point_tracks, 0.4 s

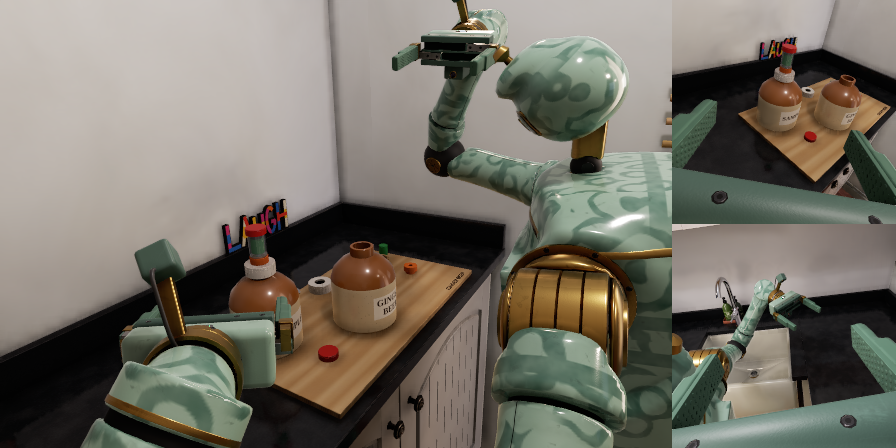R 147 -236 661, -54 50 -67, -84 -23 50, 110. L -116 90 454, -11 -13 99, 99 -4 11, 110. Base. Camera 1450, -6 -94 -33
0: (462.5, 44.2, 0.742)
1: (478.2, 65.6, 0.629)
2: (394.6, 61.0, 0.693)
10: (198.2, 363.8, 0.335)
11: (285.2, 307.9, 0.461)
12: (154.3, 315.7, 0.447)
base: (0.000, 0.000, 0.000)

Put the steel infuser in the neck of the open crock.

0: (447.0, 60.4, 0.763)
1: (445.7, 88.2, 0.664)
2: (390.4, 84.6, 0.711)
